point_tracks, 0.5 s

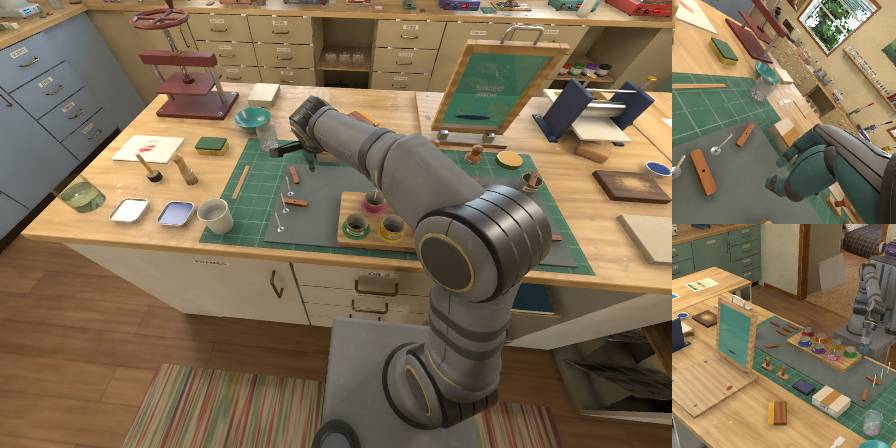R -62 -152 630, 1 56 83, -12 -82 55, 8, tips 13 25 104, 13 53 105, 5 37 62. Base. Head 6 54. Camera 572, 0 -58 -81
0: (305.6, 120.6, 0.530)
1: (311.1, 166.9, 0.622)
2: (310.4, 159.4, 0.637)
3: (0.013, 0.025, 0.104)
4: (0.013, 0.053, 0.105)
5: (0.005, 0.037, 0.062)
base: (0.000, 0.000, 0.000)
head: (0.102, 0.950)

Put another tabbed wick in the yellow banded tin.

0: (274.9, 128.6, 0.572)
1: (283.8, 171.7, 0.662)
2: (283.3, 164.8, 0.677)
